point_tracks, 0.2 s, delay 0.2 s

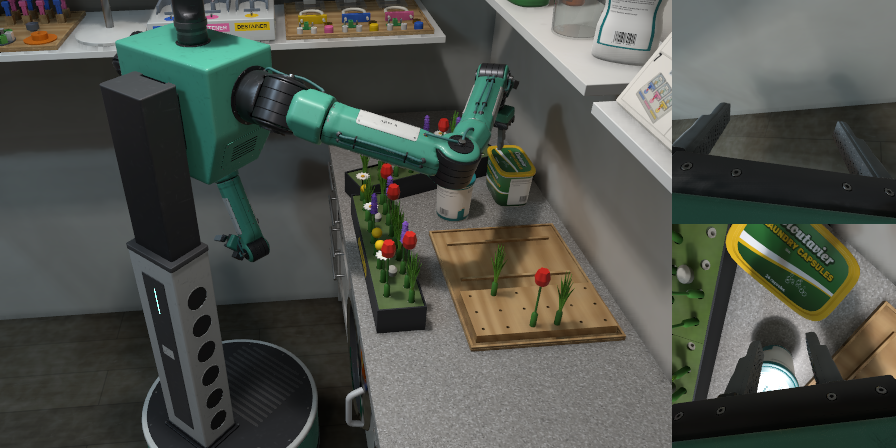R 432 -228 1787, 15 71 69, 80 33 -51, 46. L -376 76 2305, -53 -3 85, 76 43 49, 110. Base. Camera 1939, -2 -83 -56
0: (491.0, 105.3, 1.704)
1: (479.3, 138.2, 1.804)
2: (501.0, 144.4, 1.771)
10: (244.1, 246.3, 2.203)
11: (245.4, 251.7, 2.337)
12: (215.1, 236.7, 2.273)
base: (0.000, 0.000, 0.000)

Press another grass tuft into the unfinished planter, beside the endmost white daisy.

0: (494.9, 119.0, 1.618)
1: (481.8, 153.3, 1.716)
2: (504.5, 160.5, 1.682)
10: (244.1, 246.3, 2.204)
11: (245.5, 251.6, 2.337)
12: (215.1, 236.7, 2.274)
